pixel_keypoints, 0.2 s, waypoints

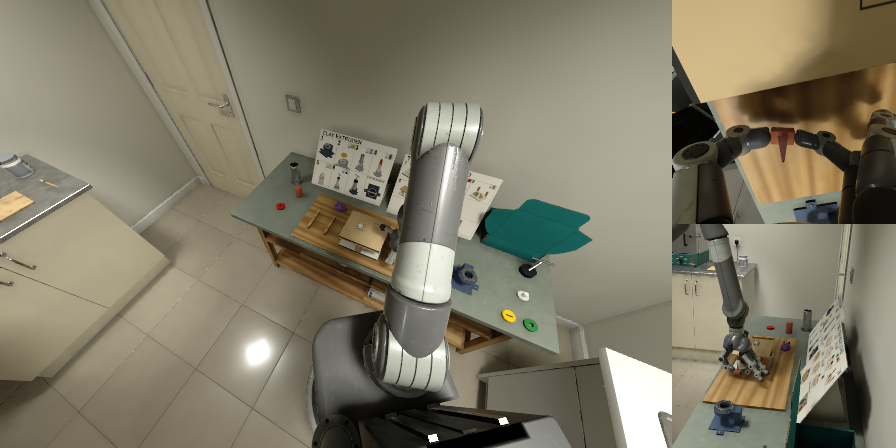R 264 137 981, 2 58 81, 64 -63 43, 28, tips 0 -28 157, 30 116 165, 0 23 159, -30 116 164. Base. Camera 906, 0 -61 -80

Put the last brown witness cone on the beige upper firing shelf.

R566521489557547492562538487t500501499i500503497m500499499r500500500 B500500500
